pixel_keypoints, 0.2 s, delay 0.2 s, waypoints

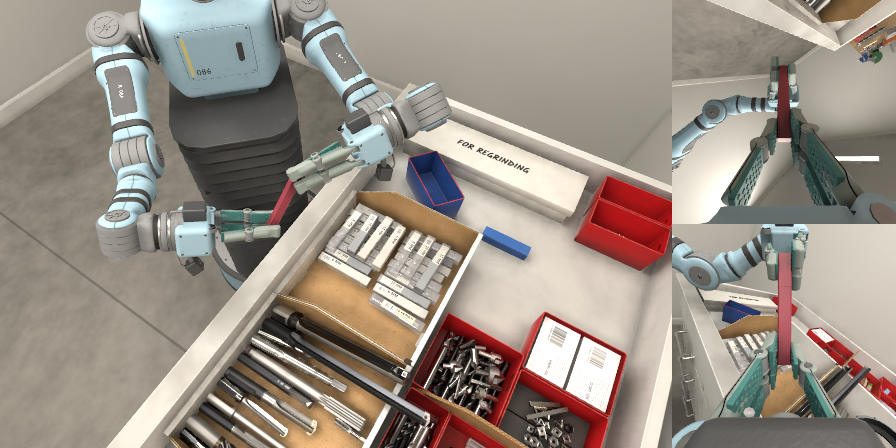R -115 5 717, 97 -5 26, 24 52 -82, 15. L -57 -80 679, -89 46 3, 25 52 -81, 15. Camera 839, -1 -54 -84

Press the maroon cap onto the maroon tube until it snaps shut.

R359510499431499491432508508 L529374500467435489461415509
